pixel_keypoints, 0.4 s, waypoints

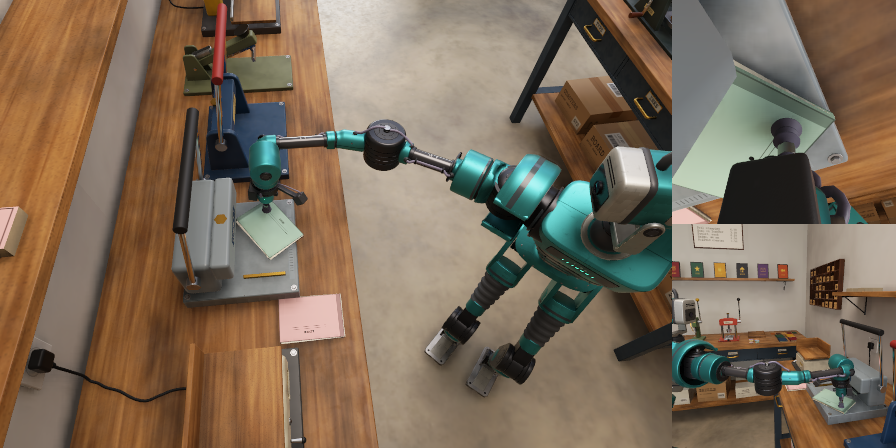R -182 -38 1092, -13 52 85, 11 -84 53, 0. Camera 959, 2 -53 -85

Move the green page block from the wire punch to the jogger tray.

R450442488448489488450479488
